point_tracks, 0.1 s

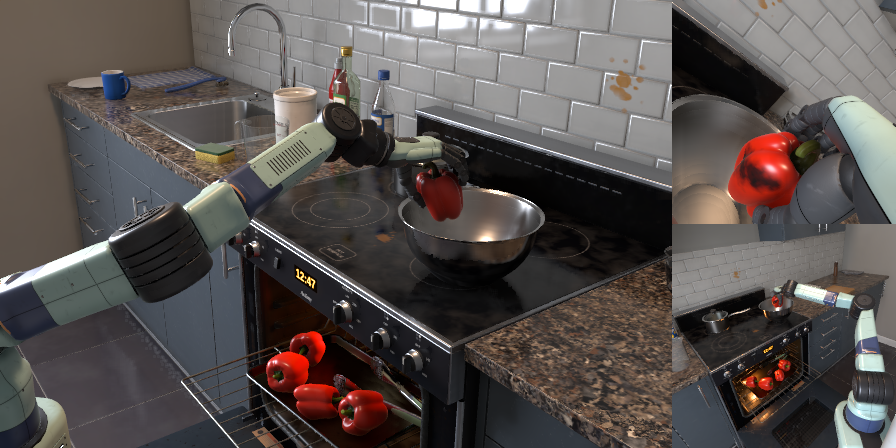R 181 -63 1304, 49 75 45, 81 -58 9, 62, tips 16 9 124, 21 85 125, 5 88 125, -12 82 122, -27 84 109. Camera 1151, -1 -92 -39
0: (407.5, 132.7, 1.250)
1: (419.0, 200.9, 1.301)
2: (456.0, 174.0, 1.308)
3: (0.016, 0.009, 0.124)
4: (0.021, 0.085, 0.125)
5: (0.005, 0.088, 0.125)
6: (-0.012, 0.082, 0.122)
7: (-0.027, 0.084, 0.109)

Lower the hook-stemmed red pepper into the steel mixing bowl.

0: (428.9, 153.8, 1.276)
1: (438.8, 219.2, 1.324)
2: (469.6, 199.4, 1.333)
3: (0.017, 0.026, 0.123)
4: (0.021, 0.076, 0.125)
5: (0.004, 0.082, 0.124)
